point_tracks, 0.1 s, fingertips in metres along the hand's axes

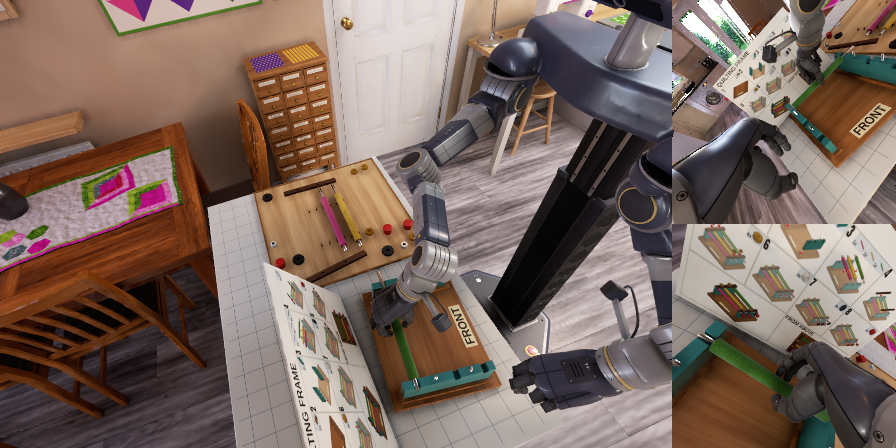R 143 241 781, 31 59 75, -93 34 11, 26, tips 15 27 124, 24 68 126, 6 68 126, -10 40 62, -22 39 57. L 355 281 587, 10 64 76, 99 -6 -8, 32, tips 15 -23 124, 23 -70 125, 6 -70 125, -10 -40 66, -22 -39 60. Base. Camera 1715, -10 -64 -76
0: (386.1, 305.0, 0.691)
1: (405.2, 322.6, 0.778)
2: (386.5, 328.6, 0.784)
3 thumb: (0.015, 0.027, 0.124)
4 index: (0.024, 0.068, 0.126)
5 middle: (0.006, 0.068, 0.126)
6 ring: (-0.010, 0.040, 0.062)
7 little: (-0.022, 0.039, 0.057)
10: (564.5, 359.9, 0.496)
11: (551.4, 381.8, 0.585)
12: (520.4, 382.4, 0.590)
13 thumb: (0.015, -0.023, 0.124)
14 index: (0.023, -0.070, 0.125)
15 middle: (0.006, -0.070, 0.125)
16 ring: (-0.010, -0.040, 0.066)
17 little: (-0.022, -0.039, 0.060)
base: (0.000, 0.000, 0.000)

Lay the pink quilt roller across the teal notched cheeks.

0: (386.1, 305.0, 0.691)
1: (405.2, 322.5, 0.778)
2: (386.4, 328.6, 0.784)
3 thumb: (0.015, 0.026, 0.124)
6 ring: (-0.010, 0.040, 0.064)
7 little: (-0.021, 0.039, 0.060)
10: (564.5, 359.8, 0.496)
11: (551.3, 381.8, 0.585)
12: (520.5, 382.4, 0.590)
17 little: (-0.021, -0.039, 0.060)
